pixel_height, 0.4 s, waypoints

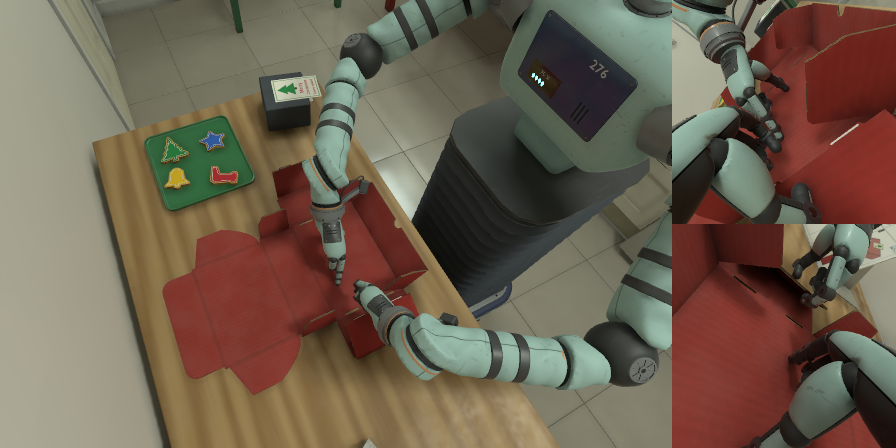R 33 749 329, 0 100 1, 12 1 -99, 62, tips 13 -11 102, 13 91 103, 5 36 62. L 97 726 218, -8 99 10, 58 13 -80, 25, tips 17 -13 90, 13 -65 91, 5 -36 62. Base. Camera 759, 4 87 48, 100 -5 0

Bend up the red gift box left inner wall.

R333260000499500500485t499506501i501501499m500500500 L372315043501499501491t497495500i501509500m500500500
